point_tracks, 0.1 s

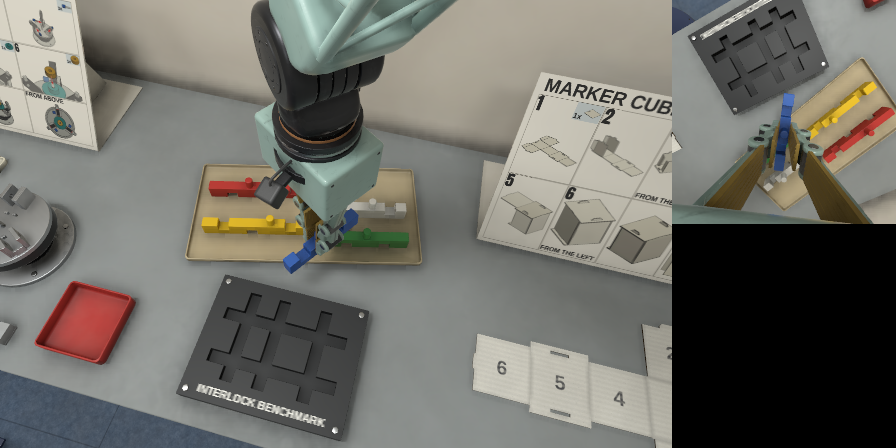R -25 17 638, -3 48 88, -66 -67 34, 17. Base. Camera 688, 3 -49 -87
0: (317.9, 190.9, 0.533)
1: (326.2, 242.1, 0.632)
2: (310.8, 225.8, 0.645)
base: (0.000, 0.000, 0.000)

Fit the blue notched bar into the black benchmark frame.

0: (295.9, 224.5, 0.508)
1: (305.4, 268.7, 0.609)
2: (294.7, 261.1, 0.615)
